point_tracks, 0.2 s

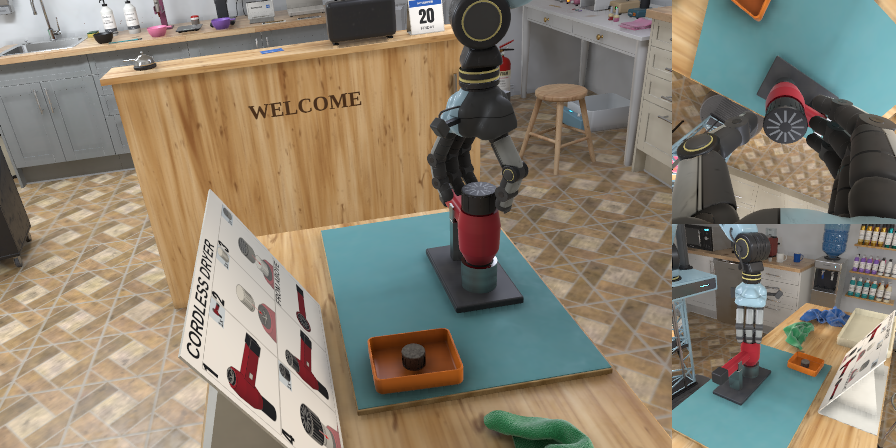R 239 -55 973, 12 88 46, -58 -31 75, 71, tips 0 -48 176, 30 45 178, 0 46 178, -30 46 178. Camera 634, -10 -88 -46
0: (478.6, 119.9, 0.918)
1: (501.1, 197.2, 0.939)
2: (459.0, 182.3, 1.007)
3: (0.000, -0.048, 0.176)
4: (0.030, 0.045, 0.178)
5: (0.000, 0.046, 0.178)
6: (-0.030, 0.046, 0.178)

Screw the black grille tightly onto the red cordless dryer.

0: (479.4, 119.7, 0.919)
1: (507.1, 192.7, 0.951)
2: (453.8, 186.2, 0.996)
3: (0.000, -0.048, 0.175)
